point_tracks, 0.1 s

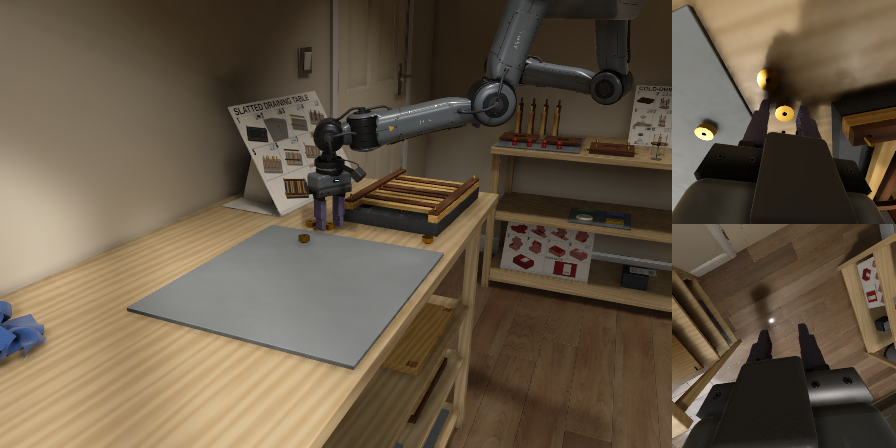R 496 -353 2036, -12 78 62, 67 -40 63, 40. L -16 -3 1399, 0 95 33, 79 -19 58, 40. Base. Camera 469, 0 -95 -32
0: (488.8, 88.4, 1.962)
1: (474.5, 122.9, 2.018)
2: (483.5, 117.8, 2.055)
10: (328.5, 172.1, 1.360)
11: (338.4, 219.1, 1.416)
12: (318.2, 224.0, 1.382)
base: (0.000, 0.000, 0.000)

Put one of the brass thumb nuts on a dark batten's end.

0: (488.8, 88.4, 1.962)
1: (474.5, 122.9, 2.018)
2: (483.4, 117.8, 2.055)
10: (328.4, 172.8, 1.360)
11: (338.3, 219.8, 1.417)
12: (318.0, 224.6, 1.382)
